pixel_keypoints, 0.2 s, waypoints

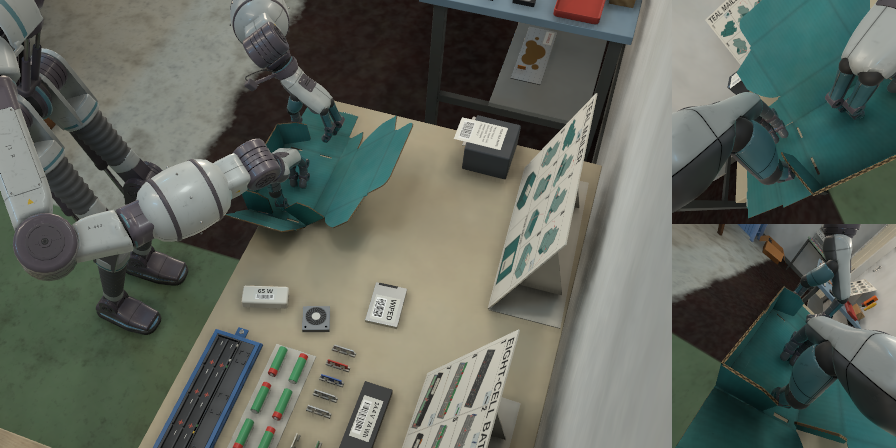R -108 -74 1968, 17 63 75, 35 -76 55, 54, tips 21 20 153, 30 94 154, 6 95 154. L -55 -232 2056, 3 61 79, -94 -26 24, 48, tips 21 -23 153, 30 -92 155, 6 -91 154. Base. Camera 2352, -3 -61 -79

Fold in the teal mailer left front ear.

R443407506448477504461440507t502500500i501505501m500501500 L469323487461371488484380488t500499500i500500500m500500500 B500500500
